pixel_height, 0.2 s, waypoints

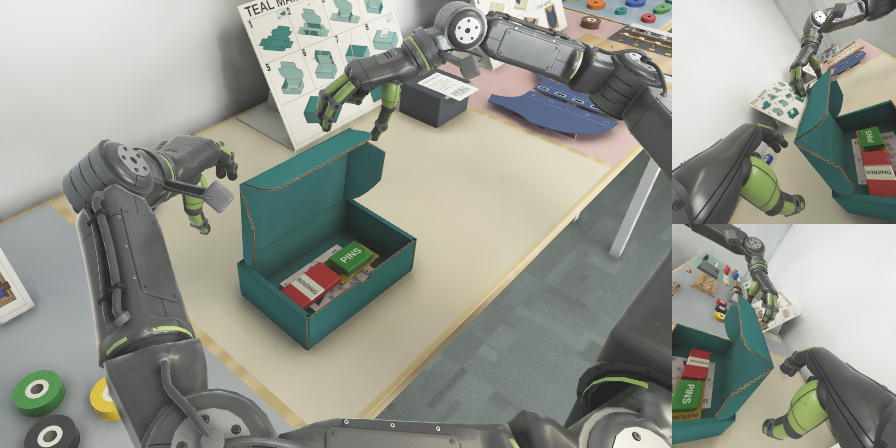R 32 474 798, -36 93 -9, -90 -37 -24, 72, tips 15 3 125, 23 90 125, 6 91 126, -10 40 66, -21 39 59. L -155 478 615, 11 93 36, -24 37 -90, 71, tips 15 -4 125, 24 -90 126, 7 -90 126, -10 -40 66, -21 -39 59. Base. Camera 669, 1 65 76, 100 -2 0

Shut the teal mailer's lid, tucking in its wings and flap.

R349129194500500500501t500499500i500501500m500501500r500500500l499500500 L219196191500500500501t500500500i500498500m500499500r500500499l500499499 B500500500
